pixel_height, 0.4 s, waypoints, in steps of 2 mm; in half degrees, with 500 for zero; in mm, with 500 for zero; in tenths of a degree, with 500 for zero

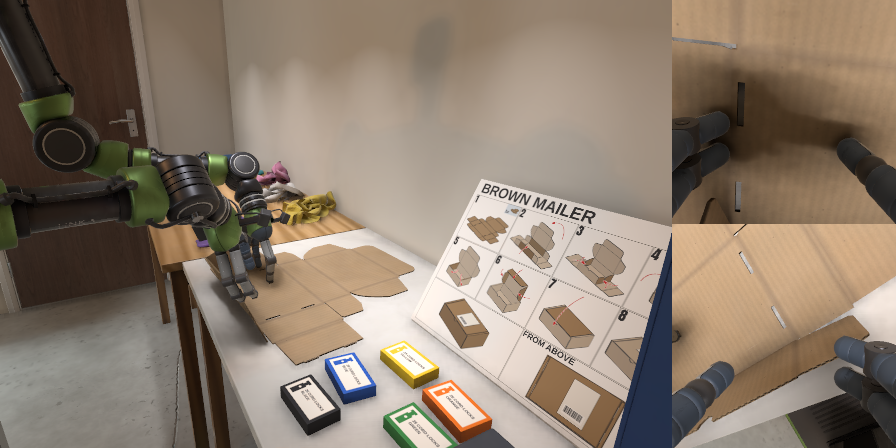R -162 333 681, 24 94 25, 10 23 -97, 67, tips 0 -43 146, 12 41 146, -12 42 147. L -179 423 904, 2 100 2, 55 1 -84, 72, tips 0 45 145, 12 -44 146, -12 -44 146. Base. Camera 1222, 0 32 95, 100 1 0

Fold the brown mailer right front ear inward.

R230284443512518497504t500498500i500503500m500503500 L260274393500500500501t500501500i500500500m500501501 B500500500
